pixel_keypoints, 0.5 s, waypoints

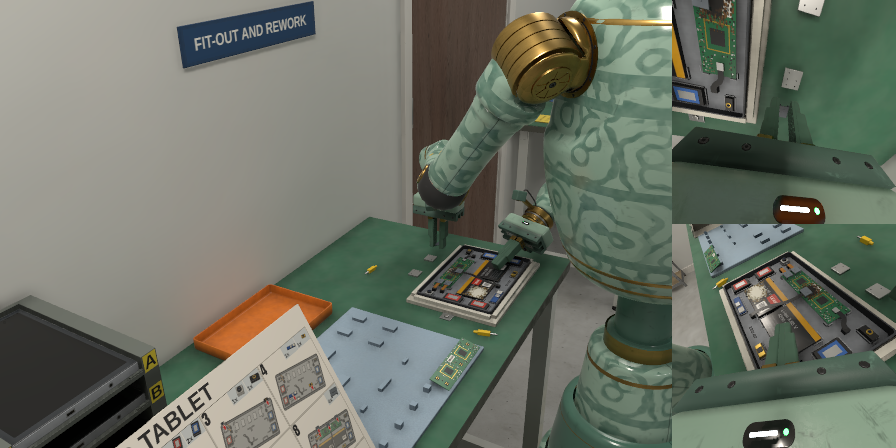R 363 87 1414, -69 68 -23, -56 -32 76, 0. L 245 43 1523, 5 91 41, -83 -19 52, 14. Base. Camera 717, -5 -91 -41

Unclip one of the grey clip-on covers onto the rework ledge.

R694503500665562501658557501 L600468507594535506603538509 B500500500
